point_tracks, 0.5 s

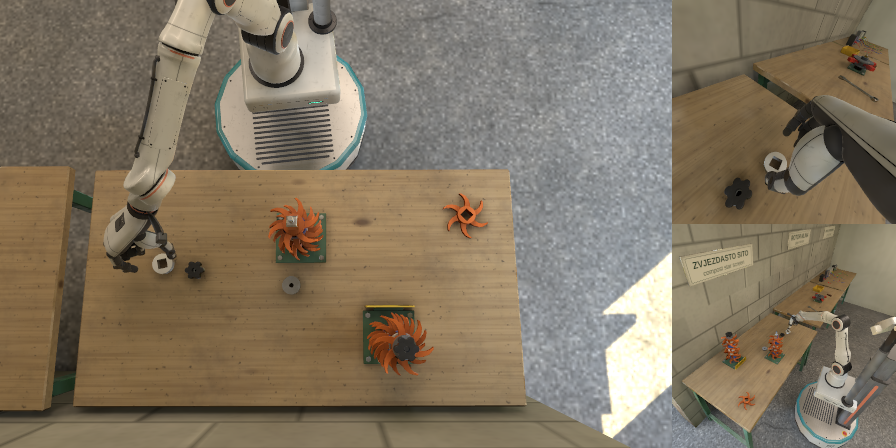R -479 96 1129, 13 49 86, -94 34 -5, 53, tips 21 15 177, 22 117 178, 9 62 105, -14 57 93, -30 56 85. Base. Camera 1214, 0 -17 -98
0: (124.4, 238.8, 1.025)
1: (163.4, 255.0, 1.131)
2: (136.4, 264.7, 1.127)
3: (0.021, 0.015, 0.177)
4: (0.022, 0.117, 0.178)
5: (0.009, 0.062, 0.105)
6: (-0.014, 0.057, 0.093)
7: (-0.030, 0.056, 0.085)
base: (0.000, 0.000, 0.000)

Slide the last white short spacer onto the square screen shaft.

0: (129.8, 240.2, 1.050)
1: (167.1, 256.3, 1.156)
2: (140.5, 265.7, 1.152)
4: (0.022, 0.118, 0.178)
6: (-0.014, 0.056, 0.093)
